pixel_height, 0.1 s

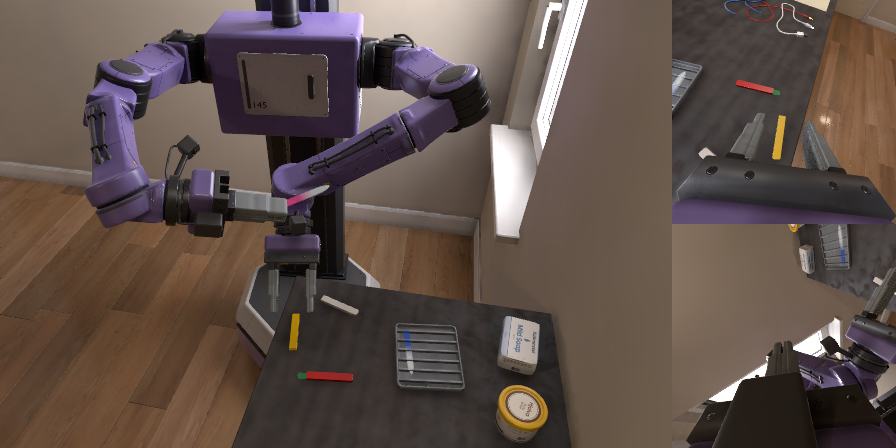R -89 444 558, 96 25 15, -28 92 26, 2. L -85 668 571, -1 67 -75, -100 0 1, 52. Camera 735, -1 65 76, 100 1 0

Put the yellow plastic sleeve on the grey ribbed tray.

R277209291500500500498 L292316043500500500475
